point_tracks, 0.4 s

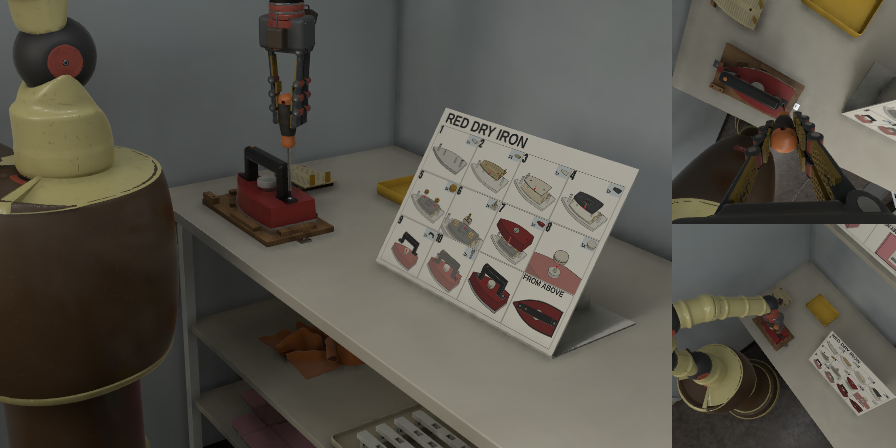R -88 -203 1765, 0 93 37, 90 17 -40, 31. Base. Camera 701, 1 -93 -37
0: (286.3, 47.4, 1.721)
1: (275.2, 110.8, 1.776)
2: (299.3, 114.1, 1.755)
base: (0.000, 0.000, 0.000)

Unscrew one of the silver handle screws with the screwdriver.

0: (288.7, 48.6, 1.723)
1: (279.3, 114.8, 1.759)
2: (300.1, 112.3, 1.776)
